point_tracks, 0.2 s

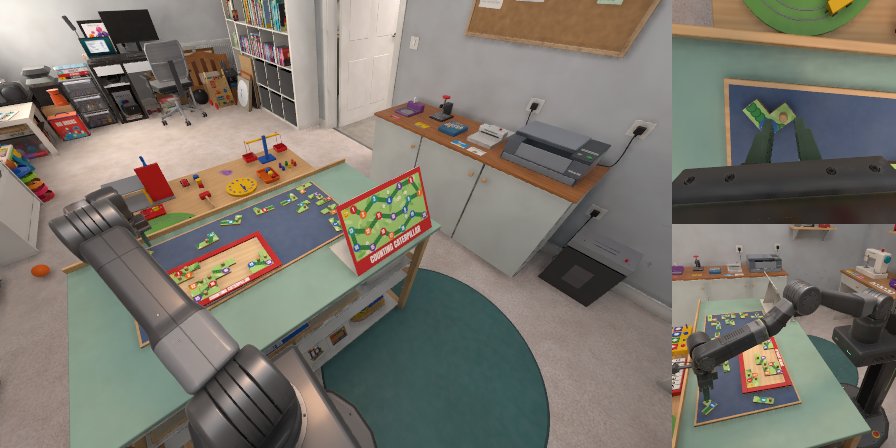R -712 81 951, -7 68 73, 68 -51 54, 25. Base. Head -38 44. Camera 1538, 0 -72 -69
0: (124.7, 223.0, 0.863)
1: (135.2, 248.4, 0.939)
2: (148.2, 241.7, 0.963)
base: (0.000, 0.000, 0.000)
head: (-0.657, 0.759)

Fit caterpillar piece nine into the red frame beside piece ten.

0: (125.0, 223.6, 0.866)
1: (135.2, 248.9, 0.942)
2: (148.2, 242.2, 0.965)
head: (-0.654, 0.760)
